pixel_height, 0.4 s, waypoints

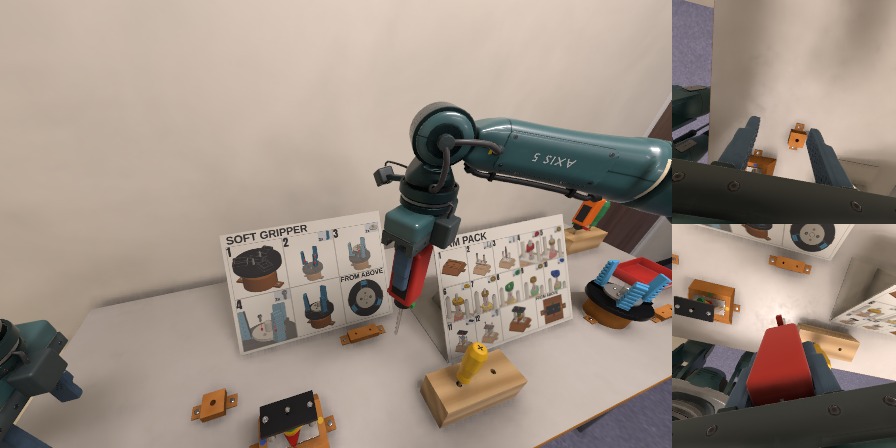R 116 267 283, 0 100 0, 73 0 69, 42. L -353 368 127, -2 100 0, -29 0 96, 53. Base. Head -8 32. Camera 597, 0 53 85, 100 0 0

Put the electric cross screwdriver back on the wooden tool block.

R459252330500520500489 L052419229500500499500 B499500500 E500501
